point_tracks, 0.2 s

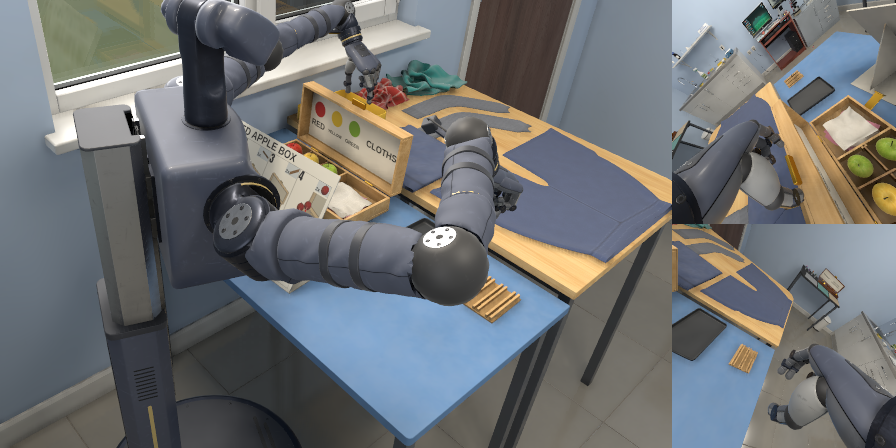R 268 -17 1206, -7 80 60, 80 -31 51, 44, tips 15 18 125, 24 76 125, 6 76 125, -10 40 66, -21 39 60. L 63 -359 1813, -7 80 59, -68 -47 56, 45, tips 15 -5 124, 15 -88 125, 6 -43 75, -10 -40 66, -21 -39 60. Base. Camera 1061, 7 -80 -60
0: (495.1, 158.1, 1.134)
1: (468.6, 219.1, 1.190)
2: (492.4, 208.7, 1.222)
3: (0.015, 0.018, 0.125)
4: (0.024, 0.076, 0.125)
5: (0.006, 0.076, 0.125)
6: (-0.010, 0.040, 0.066)
7: (-0.021, 0.039, 0.060)
10: (361.7, 51.8, 1.742)
11: (349.6, 89.1, 1.832)
12: (366.1, 97.6, 1.795)
13: (0.015, -0.005, 0.124)
14: (0.015, -0.088, 0.125)
15: (0.006, -0.043, 0.075)
16: (-0.010, -0.040, 0.066)
17: (-0.021, -0.039, 0.060)
base: (0.000, 0.000, 0.000)

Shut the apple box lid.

0: (495.1, 158.1, 1.134)
1: (468.7, 219.1, 1.190)
2: (492.3, 208.8, 1.222)
3: (0.015, 0.017, 0.125)
7: (-0.021, 0.039, 0.059)
10: (362.4, 54.0, 1.748)
11: (350.3, 90.9, 1.838)
12: (366.8, 99.5, 1.801)
